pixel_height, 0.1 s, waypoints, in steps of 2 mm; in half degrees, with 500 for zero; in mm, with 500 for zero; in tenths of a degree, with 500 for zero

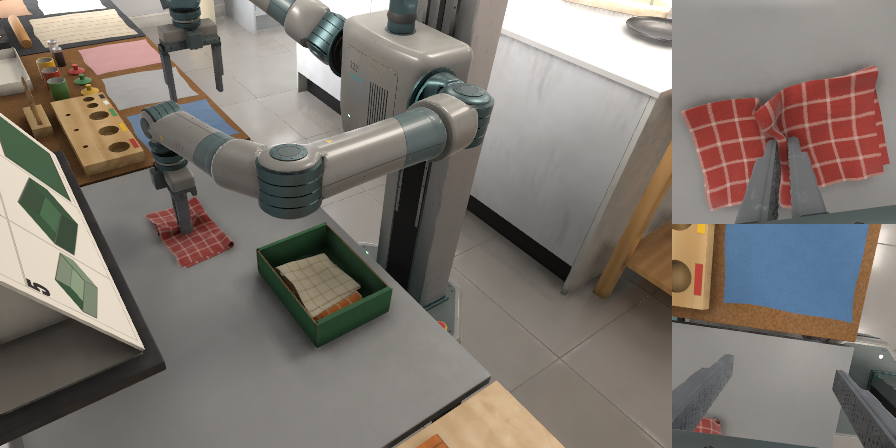R -326 586 1220, 1 100 0, 83 -1 55, 110. L -306 752 890, 1 100 0, 53 0 -85, 10. Base. Camera 1549, 3 64 77, 100 -4 0

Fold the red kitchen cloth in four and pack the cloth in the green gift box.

R196090481499500501500 L184225398500499501512 B500500500
